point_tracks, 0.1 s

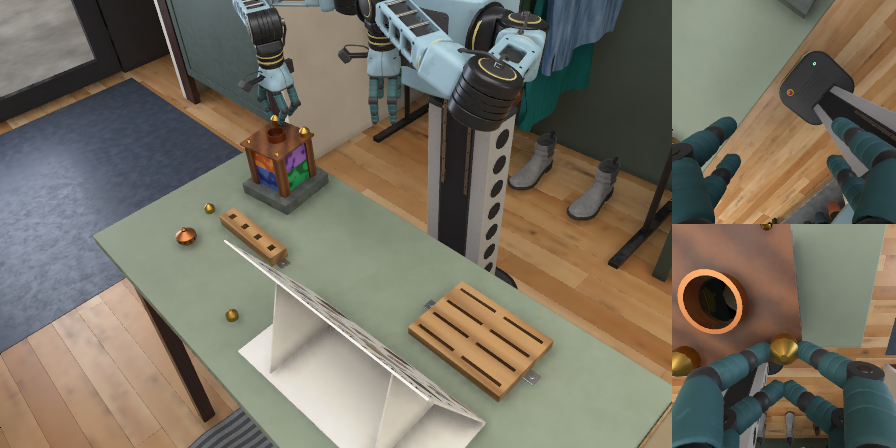R -130 -263 1386, 11 72 68, -67 -46 59, 18, tips 18 -17 131, 19 17 131, -19 5 127, -19 -6 127. L 106 -250 1212, 10 73 67, 17 -68 71, 79, tips 19 48 131, 19 -48 131, -19 -48 131, -19 48 131. Base. Camera 895, -10 -73 -67
0: (271.8, 67.8, 1.304)
1: (285.7, 116.0, 1.374)
2: (276.0, 110.5, 1.397)
3: (0.018, -0.017, 0.131)
4: (0.019, 0.017, 0.131)
5: (-0.019, 0.005, 0.127)
6: (-0.019, -0.006, 0.127)
10: (383.0, 50.2, 1.131)
11: (387.9, 91.3, 1.247)
12: (382.9, 116.6, 1.176)
13: (0.019, 0.048, 0.131)
14: (0.019, -0.048, 0.131)
15: (-0.019, -0.048, 0.131)
16: (-0.019, 0.048, 0.131)
base: (0.000, 0.000, 0.000)

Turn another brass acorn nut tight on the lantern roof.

0: (273.2, 69.6, 1.296)
1: (282.3, 118.0, 1.368)
2: (282.6, 112.7, 1.386)
3: (0.018, -0.004, 0.125)
4: (0.019, -0.005, 0.122)
5: (-0.019, -0.003, 0.122)
6: (-0.019, 0.002, 0.123)
10: (383.0, 50.2, 1.131)
11: (388.0, 91.3, 1.247)
12: (382.9, 116.7, 1.176)
15: (-0.019, -0.049, 0.131)
16: (-0.019, 0.049, 0.131)
